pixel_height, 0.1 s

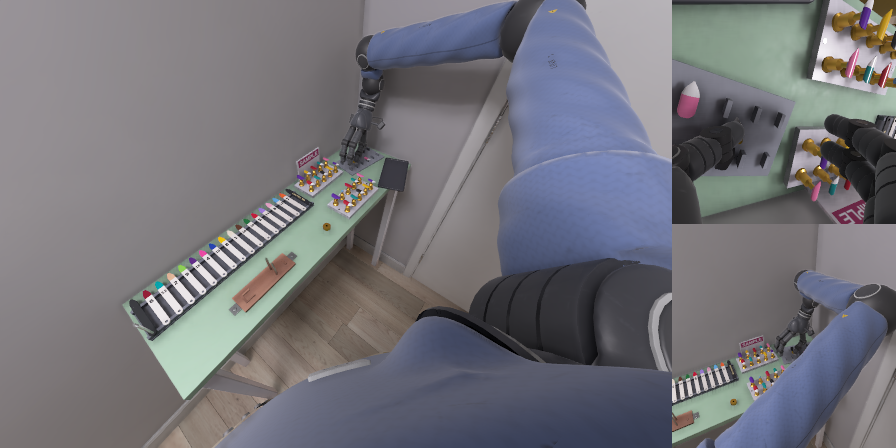R 64 520 774, -25 88 -41, -44 -47 -76, 81, tips 0 -52 177, 15 51 178, -15 51 178. Base. Camera 571, 0 77 64, 100 0 0

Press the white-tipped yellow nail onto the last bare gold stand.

R353158051503488498500t500501500i500500500m500500500
